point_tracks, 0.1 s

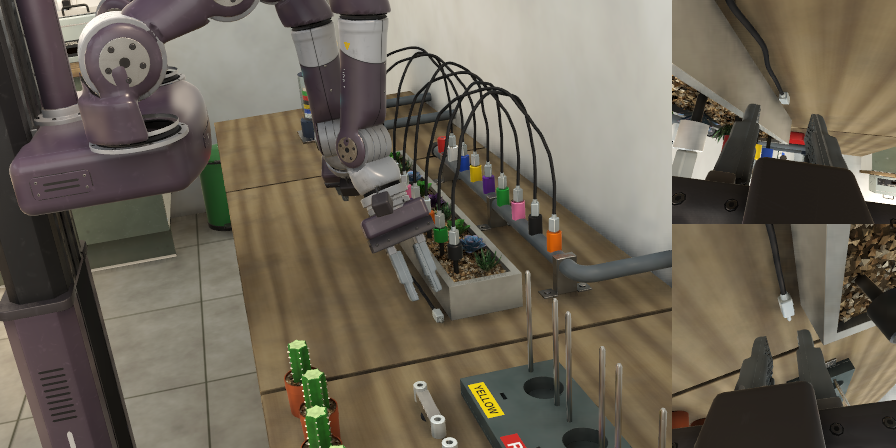R 125 92 1159, 39 92 -4, 92 -38 3, 25. L 43 -62 1528, 19 37 91, -98 5 18, 42. Base. Camera 589, -12 -92 -37
0: (389.9, 209.9, 1.163)
1: (408.0, 292.9, 1.158)
2: (436.6, 280.8, 1.159)
10: (346.9, 162.2, 1.419)
11: (341.9, 191.2, 1.534)
12: (374.0, 189.2, 1.523)
base: (0.000, 0.000, 0.000)

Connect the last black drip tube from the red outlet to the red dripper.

0: (393.4, 217.6, 1.168)
1: (411.4, 300.3, 1.163)
2: (439.8, 288.3, 1.165)
10: (346.9, 162.2, 1.419)
11: (341.9, 191.2, 1.534)
12: (374.1, 189.2, 1.523)
